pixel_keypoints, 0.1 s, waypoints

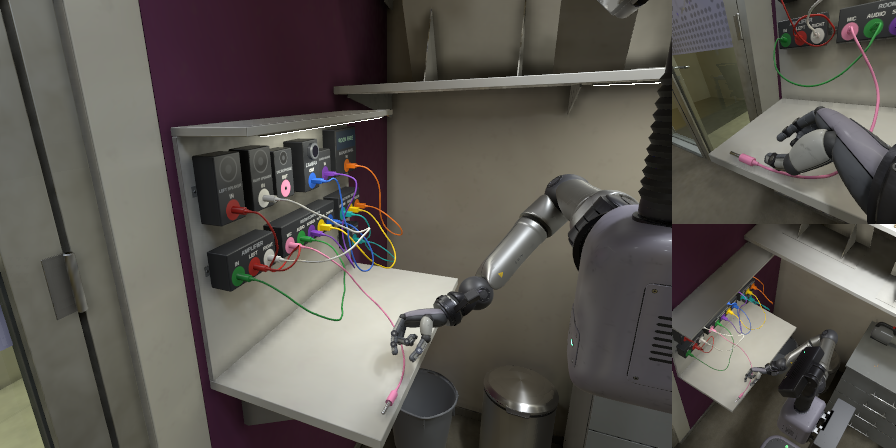R 132 249 780, -40 76 -51, -90 -23 37, 12, tips 12 22 105, 13 57 106, 5 37 62, -8 34 55. Base. Camera 534, -4 -95 -30

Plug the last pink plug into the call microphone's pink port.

R579627500571711494557705494t500500500i500500500r500500500 B500500500
